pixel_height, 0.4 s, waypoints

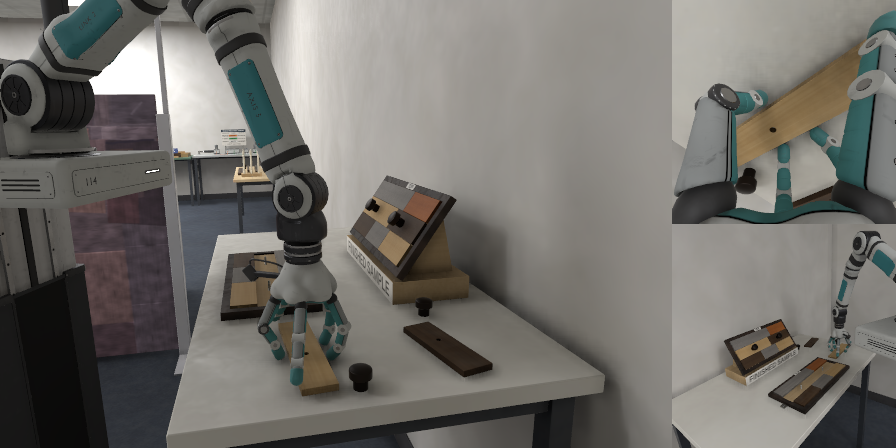R -55 350 681, 0 100 0, 96 0 26, 71, tips 0 -43 147, 111 -36 131, 25 36 146, -26 35 146, -113 -37 129. Base. Camera 364, 0 21 98, 100 2 0

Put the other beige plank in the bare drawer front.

R305347014500500500485t500509499i501500499m496494500r504495500l500500500 B500500500
